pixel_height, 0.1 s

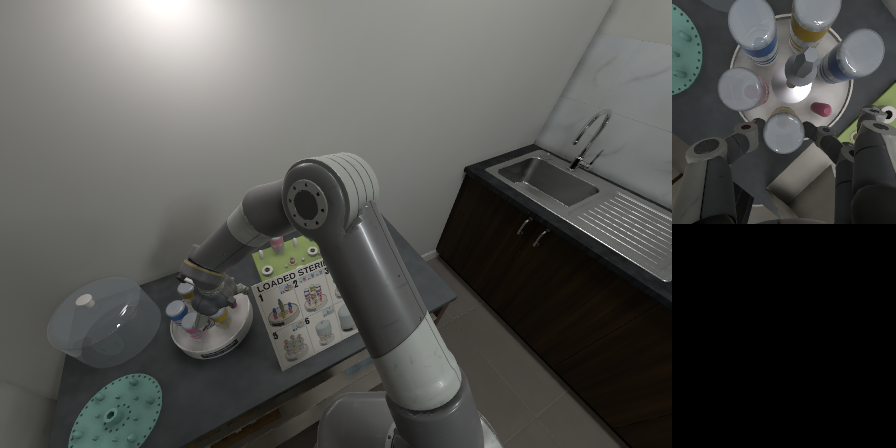R -353 753 389, -24 97 10, 38 0 93, 44, tips 0 -35 176, 30 106 172, 0 32 177, -30 95 176. Base. Camera 906, 0 70 71, 100 0 0

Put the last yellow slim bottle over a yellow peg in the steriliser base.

R217311150500500500485t500510498i500502499m500486496r500500500 B500500500
